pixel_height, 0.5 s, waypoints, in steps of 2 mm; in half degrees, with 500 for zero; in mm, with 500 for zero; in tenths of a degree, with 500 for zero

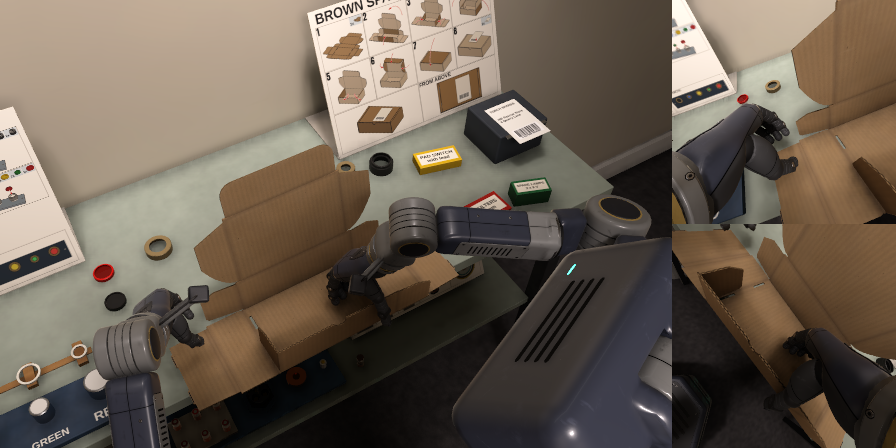R 23 931 614, 14 97 -18, -78 22 59, 85, tips 15 -3 125, 21 98 125, 4 95 124, -12 99 121, -28 98 105. L -250 906 563, 33 92 19, 51 0 -86, 36, tips 15 -21 124, 21 -72 125, 4 -72 125, -12 -73 122, -28 -75 109. Base. Camera 1758, -2 76 65, 100 2 0

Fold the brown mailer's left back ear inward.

R361312406495500496511t499500499i500501500m500525498r500500500l500501500 L195309412496500506501t500500500i500500500m500500500r500500500l500500500 B500500500
